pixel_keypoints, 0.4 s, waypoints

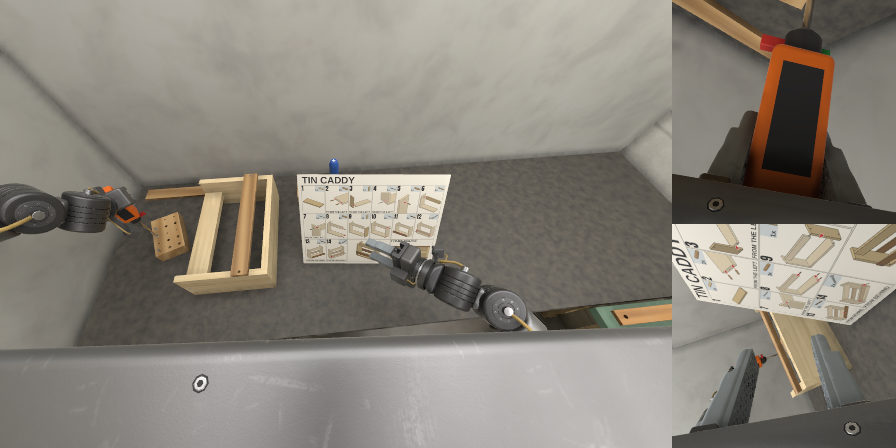R 95 66 630, -74 -32 59, 26 68 69, 44. L -609 -61 682, -46 -18 87, -80 51 -32, 42. Base. Camera 765, 0 -53 -85

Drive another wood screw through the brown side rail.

R579567500 L269476510273475511293462506 B500500500
